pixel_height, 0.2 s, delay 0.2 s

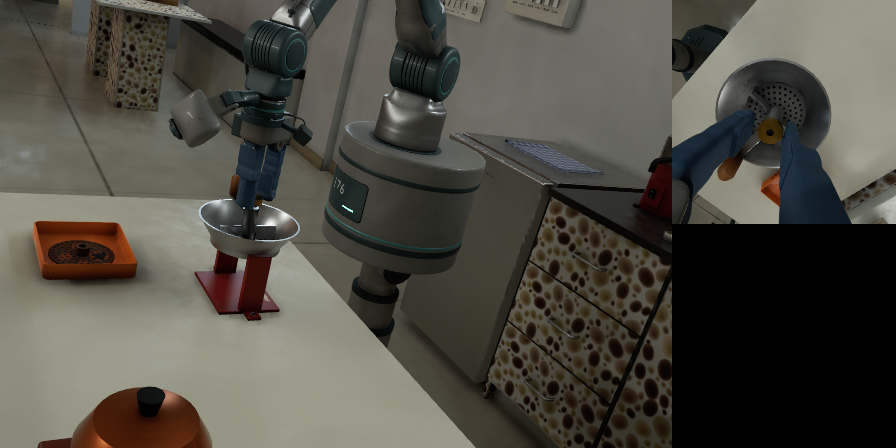R -59 399 1080, 1 100 0, -52 1 -85, 37. Camera 580, 8 35 93, 98 -22 0

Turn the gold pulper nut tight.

R256201181500391500500
